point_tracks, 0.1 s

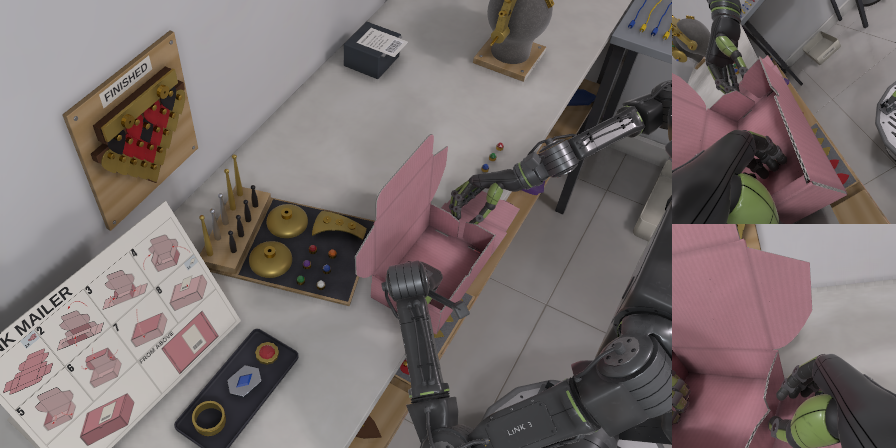R 286 -11 1566, -42 89 19, -78 -46 43, 25, tips 15 36 125, 20 70 125, 4 82 124, -13 93 121, -28 93 108. L 169 164 1469, -11 63 77, -50 63 -59, 71, tips 14 -2 124, 20 -88 125, 4 -88 125, -12 -84 122, -26 -82 111. Base. Camera 1262, 0 -63 -77
0: (493.9, 167.8, 1.544)
1: (477.1, 222.9, 1.557)
2: (459.2, 213.3, 1.576)
3: (0.015, 0.036, 0.125)
4: (0.020, 0.070, 0.125)
5: (0.004, 0.082, 0.124)
6: (-0.013, 0.093, 0.121)
7: (-0.028, 0.093, 0.108)
10: (430.9, 269.6, 1.377)
11: (408.6, 320.3, 1.442)
12: (428.1, 288.8, 1.496)
13: (0.014, -0.002, 0.124)
14: (0.020, -0.088, 0.125)
15: (0.004, -0.088, 0.125)
16: (-0.012, -0.084, 0.122)
17: (-0.026, -0.082, 0.111)
base: (0.000, 0.000, 0.000)

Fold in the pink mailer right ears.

0: (490.8, 166.4, 1.546)
1: (476.0, 222.5, 1.556)
2: (454.0, 210.7, 1.580)
3: (0.015, 0.010, 0.124)
4: (0.021, 0.081, 0.126)
5: (0.004, 0.081, 0.125)
6: (-0.013, 0.082, 0.121)
7: (-0.028, 0.084, 0.109)
10: (432.3, 271.8, 1.387)
11: (409.7, 322.6, 1.450)
12: (428.3, 293.1, 1.504)
13: (0.015, -0.006, 0.125)
14: (0.021, -0.088, 0.126)
16: (-0.013, -0.084, 0.122)
17: (-0.027, -0.086, 0.109)
